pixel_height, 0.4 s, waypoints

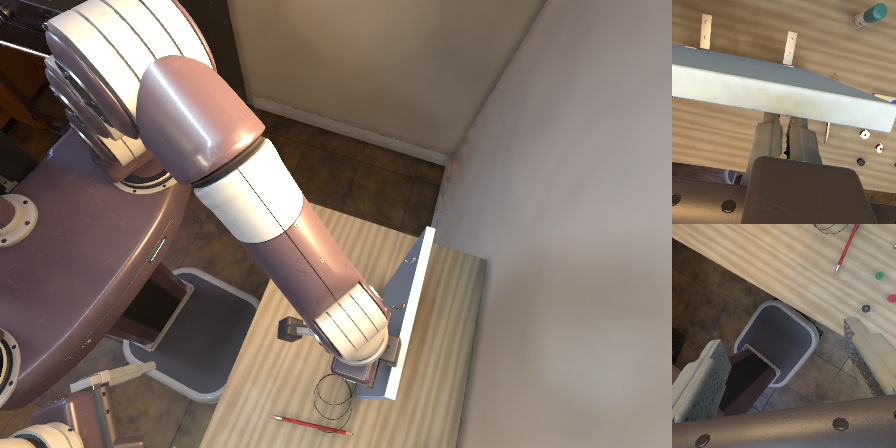R -196 533 -19, 29 91 28, 36 16 -92, 94. L 90 582 54, 25 96 -8, -31 1 -95, 9. Camera 882, 6 91 42, 100 -6 0

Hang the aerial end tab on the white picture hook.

R149411349 L368354306504501514491
